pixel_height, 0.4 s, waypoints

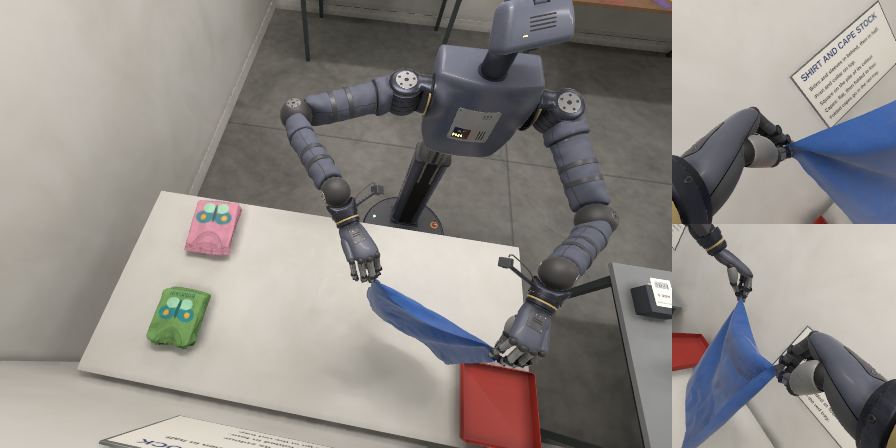R 94 752 211, 21 84 -50, 34 -54 -77, 0, tips 15 46 122, 21 54 125, 4 55 124, -12 51 122, -28 53 109. L 367 753 25, -29 84 -46, 45 54 71, 0, tips 15 -42 125, 23 -53 126, 4 -50 125, -12 -47 122, -28 -49 109. Base. Camera 1298, 0 91 42, 100 -1 0

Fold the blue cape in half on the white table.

R386255555503485500500t501507497i499495498m500498499r500500500l500501500 L504349556502507499500t501482494i497513496m500504498r500500500 B499500500
